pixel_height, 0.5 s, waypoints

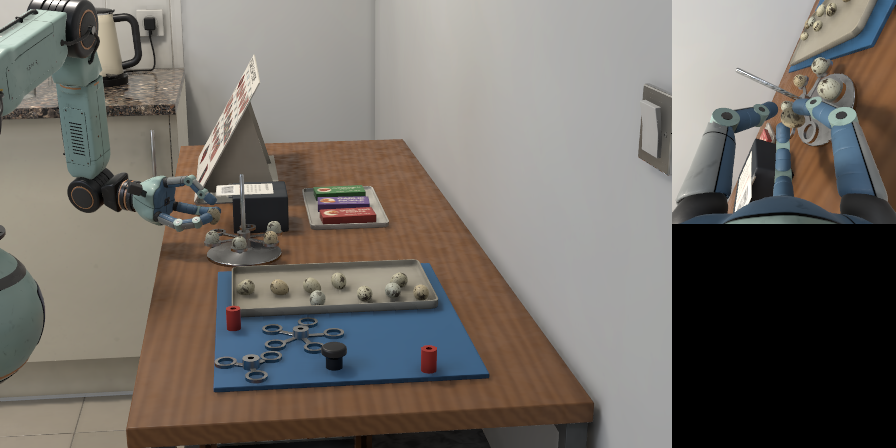R -242 553 1858, 94 8 -33, -6 100 4, 22, tips 0 -17 145, 19 9 146, -18 9 146. Base. Camera 637, 0 30 95, 100 1 0

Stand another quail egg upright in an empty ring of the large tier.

R212221056500501499485i496499499m504499499 B500500500
